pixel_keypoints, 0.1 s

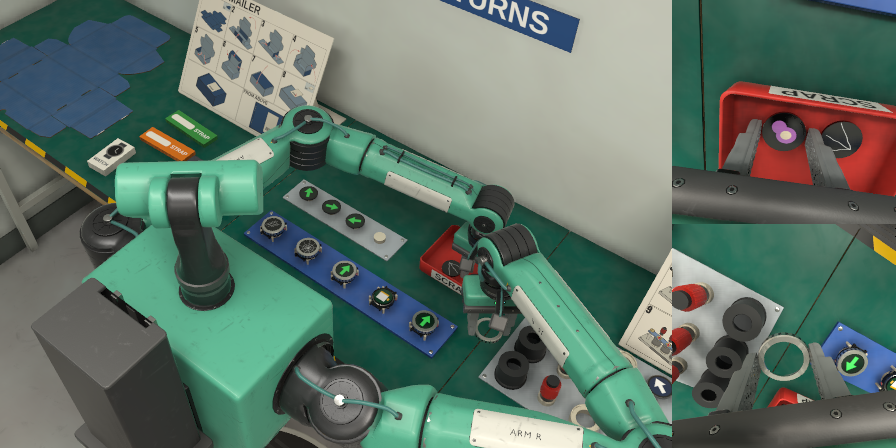R 268 181 1299, 1 67 74, -100 0 2, 49. L 287 112 1513, 1 66 75, -76 -48 44, 45. Base. Camera 1226, -2 -67 -74

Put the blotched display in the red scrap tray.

R661590500667652500634652500 L646523500623567501654594499 B500500500
